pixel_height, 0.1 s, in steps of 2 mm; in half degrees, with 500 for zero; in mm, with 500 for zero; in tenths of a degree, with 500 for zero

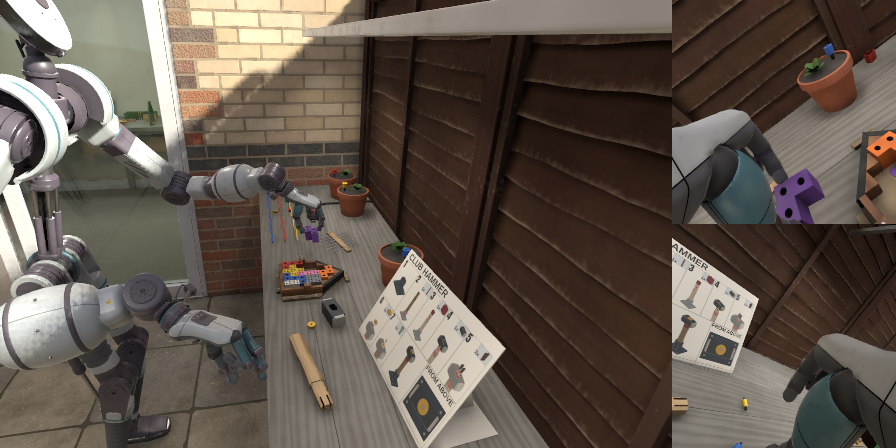R -174 622 603, 42 88 -20, 83 -47 -30, 36, tips 22 19 153, 22 96 155, 8 54 93. L -82 669 1399, 14 99 3, -99 14 -9, 31, tips 22 -19 153, 23 -85 155, 9 -56 78. Base. Camera 1571, 1 42 91, 100 -2 0

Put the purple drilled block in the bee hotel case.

R245373475500500500501t500500500m500500500 L313232451497496509485t501486498i502512497m500500500 B500500500
